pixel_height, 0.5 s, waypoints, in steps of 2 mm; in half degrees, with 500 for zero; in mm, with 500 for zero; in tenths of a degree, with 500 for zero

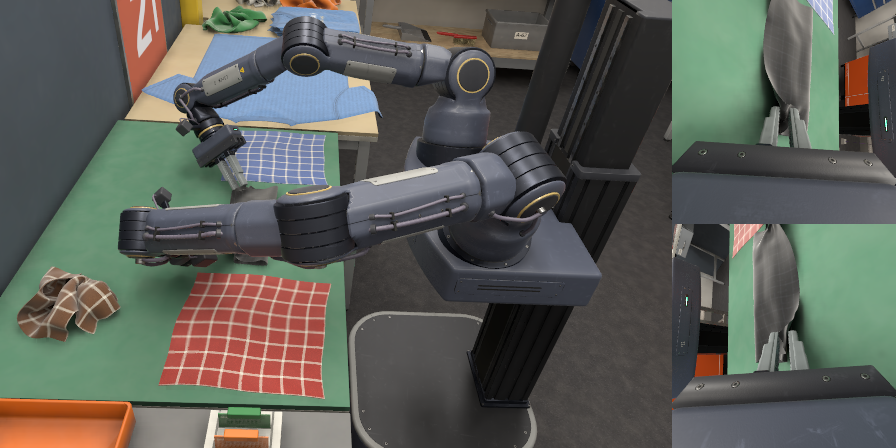R -169 674 994, 52 60 -61, -76 65 -1, 12. L -152 674 781, 49 61 62, 77 -64 2, 12. Base. Camera 1443, 5 61 79, 100 -7 0

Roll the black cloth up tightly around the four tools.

R229161401508495521500 L212243401493506519500 B500500500
